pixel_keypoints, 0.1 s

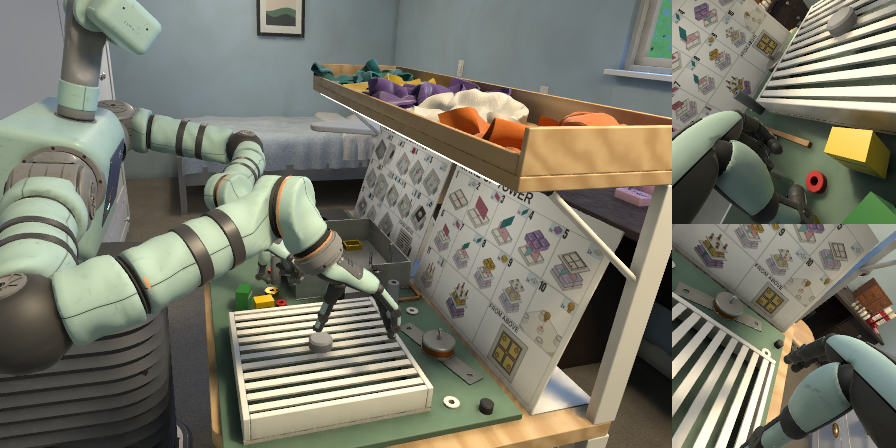R 26 142 660, -4 93 37, 100 4 2, 81, tips 13 -10 103, 18 89 104, 3 90 105. L -107 119 933, 1 93 36, -98 -6 18, 23, tips 13 -14 92, 14 -63 91, 5 -37 62. Base. Camera 521, 4 -93 -37

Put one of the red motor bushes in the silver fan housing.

R523534500481650500554653500t500500500i500500500m500500500 L440505501435589500453591501t500500499i500501500m500500501 B500500500
